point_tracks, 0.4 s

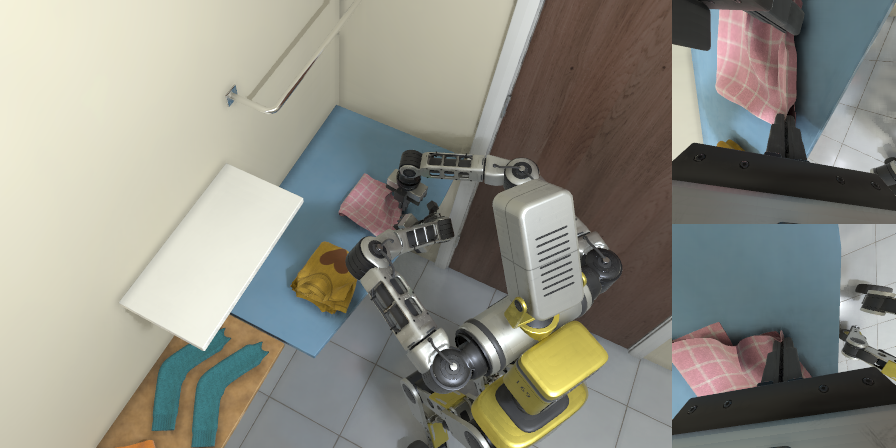R 204 -56 1809, -1 52 86, 81 50 -30, 2. L 169 37 1749, -51 10 85, 65 69 31, 2. Base. Camera 1554, 0 -50 -86
0: (406.8, 181.5, 1.707)
1: (399.3, 202.6, 1.813)
2: (405.6, 206.3, 1.806)
10: (418.7, 231.7, 1.647)
11: (395.1, 238.1, 1.753)
12: (390.4, 232.9, 1.746)
base: (0.000, 0.000, 0.000)

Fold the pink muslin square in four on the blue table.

0: (406.9, 180.4, 1.703)
1: (399.7, 201.7, 1.808)
2: (405.3, 205.0, 1.803)
10: (418.7, 231.7, 1.647)
11: (394.8, 237.8, 1.752)
12: (390.5, 233.2, 1.746)
